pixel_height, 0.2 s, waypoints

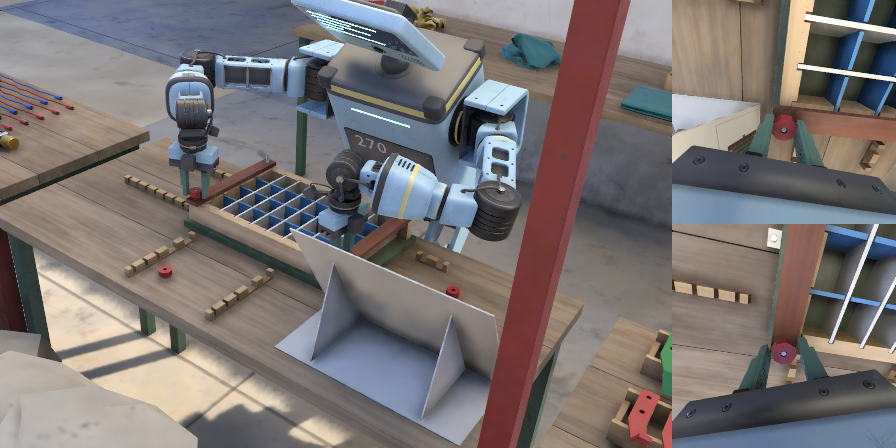R -302 878 1601, 0 100 0, 98 0 -21, 39. L 60 879 1344, 1 100 0, 66 -1 75, 29. Base. Camera 960, 3 51 86, 100 -5 0

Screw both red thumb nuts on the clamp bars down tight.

R195191081500500500461 L340254081500500500471 B500500500
